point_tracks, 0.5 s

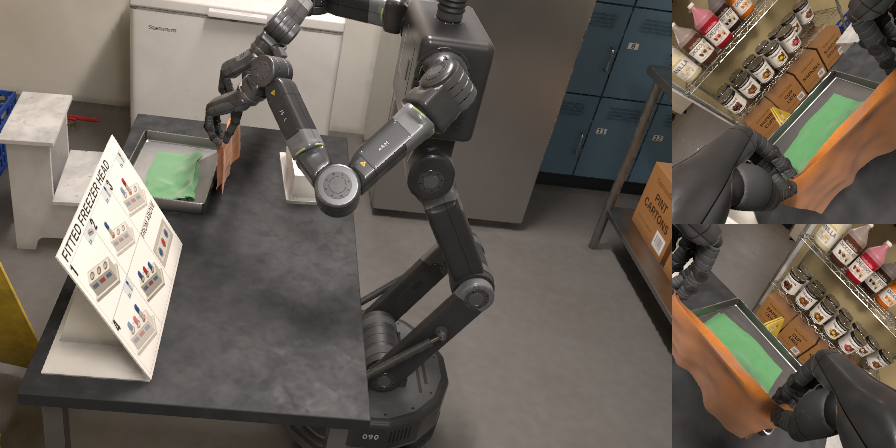R -259 -313 1939, -15 82 55, -96 1 -27, 0, tips 14 37 125, 22 51 126, 4 53 126, -13 47 121, -28 49 109. L -263 -202 1772, -15 82 55, 96 26 -14, 0, tips 16 -41 125, 22 -57 127, 3 -54 126, -13 -47 122, -28 -49 109. Base. Camera 1033, 14 -82 -55
0: (237.4, 56.3, 1.873)
1: (237.6, 100.7, 1.942)
2: (229.8, 100.4, 1.936)
3: (0.014, 0.037, 0.125)
4: (0.022, 0.051, 0.126)
5: (0.004, 0.053, 0.126)
6: (-0.013, 0.047, 0.121)
7: (-0.028, 0.049, 0.109)
10: (226.0, 89.2, 1.707)
11: (226.5, 137.5, 1.771)
12: (218.5, 135.4, 1.773)
13: (0.016, -0.041, 0.125)
14: (0.022, -0.057, 0.127)
15: (0.003, -0.054, 0.126)
16: (-0.013, -0.047, 0.122)
17: (-0.028, -0.049, 0.109)
base: (0.000, 0.000, 0.000)

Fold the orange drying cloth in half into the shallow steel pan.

0: (216.4, 77.2, 1.908)
1: (217.4, 120.1, 1.976)
2: (209.7, 119.9, 1.971)
3: (0.016, 0.047, 0.122)
4: (0.021, 0.043, 0.123)
5: (0.004, 0.049, 0.125)
10: (203.7, 111.4, 1.742)
11: (205.1, 158.0, 1.806)
12: (197.3, 155.9, 1.809)
13: (0.016, -0.050, 0.122)
14: (0.021, -0.049, 0.124)
15: (0.004, -0.050, 0.124)
17: (-0.028, -0.050, 0.109)
